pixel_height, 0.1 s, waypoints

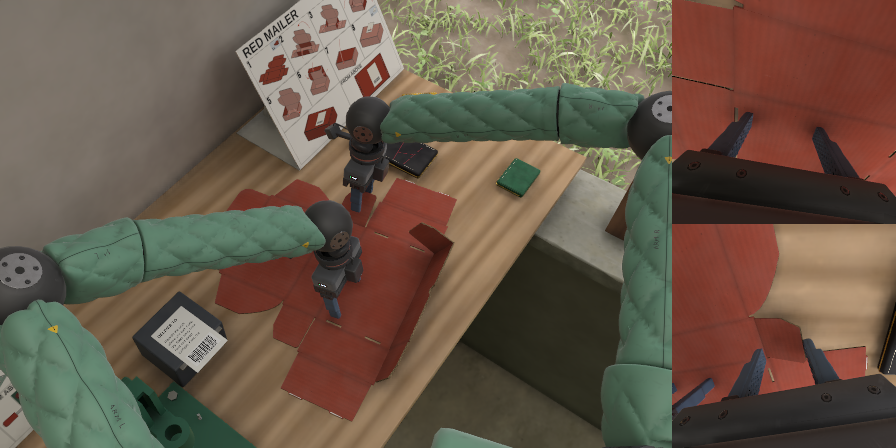R 50 1101 866, -4 100 -8, 43 9 90, 51. L 13 1133 651, 15 99 -7, 43 0 90, 80. Base. Camera 1149, 0 81 59, 100 0 0

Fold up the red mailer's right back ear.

R363195036491500504499 L344297002500500500501 B500500500
